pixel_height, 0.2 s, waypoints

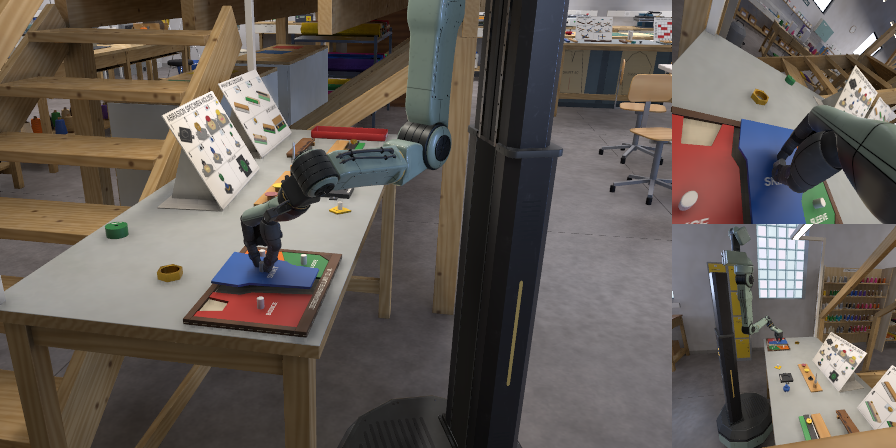R -151 531 1143, -5 100 9, -73 -9 67, 2, tips 20 40 149, 22 68 150, 8 54 76, -13 51 67. Base. Camera 585, 0 36 93, 100 0 0

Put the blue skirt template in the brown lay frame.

R261264047501499499498t501509498i501492497m500499501r500499501
